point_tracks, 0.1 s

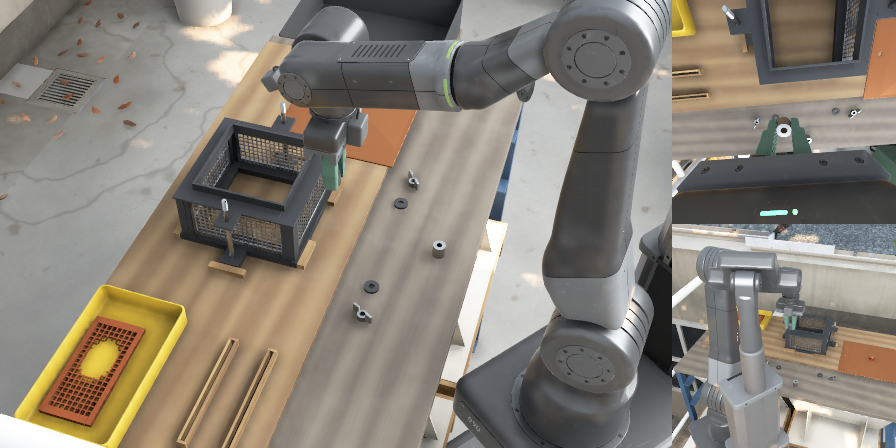R -3 -70 1230, 1 68 73, 32 -70 64, 19. Camera 1894, -1 -68 -73
0: (332.0, 108.6, 1.142)
1: (328.6, 182.9, 1.218)
2: (337.4, 164.9, 1.242)

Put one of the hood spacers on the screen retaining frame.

0: (293.3, 96.9, 1.125)
1: (294.6, 168.6, 1.207)
2: (299.5, 159.4, 1.220)
